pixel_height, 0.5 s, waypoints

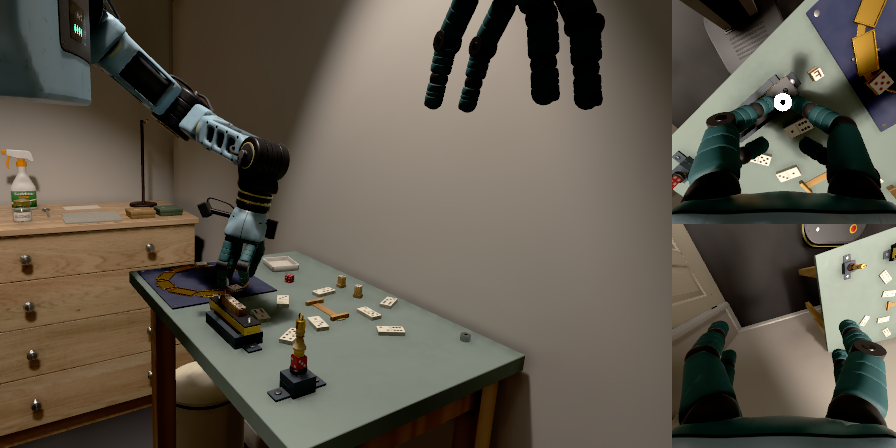R 127 -39 375, 0 100 0, -35 0 94, 112, tips 19 -66 131, 19 66 131, -19 66 131, -19 -66 131. L -160 269 775, -19 98 -4, 6 5 100, 13, tips 19 13 131, 19 -16 131, -19 -23 109, -19 23 109. Base. Camera 343, 1 20 98, 100 -6 0

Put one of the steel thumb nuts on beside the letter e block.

Ri500500500 L232285065503507509487t500496499i500507498m500500500r500501499 B500500500
